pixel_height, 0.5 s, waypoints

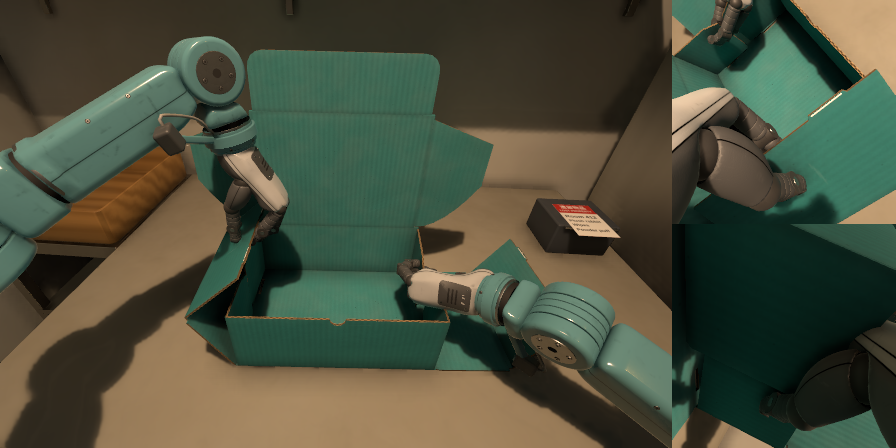R 141 371 386, 0 41 91, -100 -3 2, 0, tips 17 39 125, 21 52 126, 5 53 124. L -136 287 367, -45 89 -3, -89 -45 -6, 0, tips 15 -38 124, 20 -52 125, 4 -53 125. Base. Head 0 36. Camera 450, 0 58 81, 100 0 0

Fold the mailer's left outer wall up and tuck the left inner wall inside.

R419274069505499500500t499515495i499490496m500498499 L252237162500500502500t502488495i500508497m500504498 B500500500 E500501
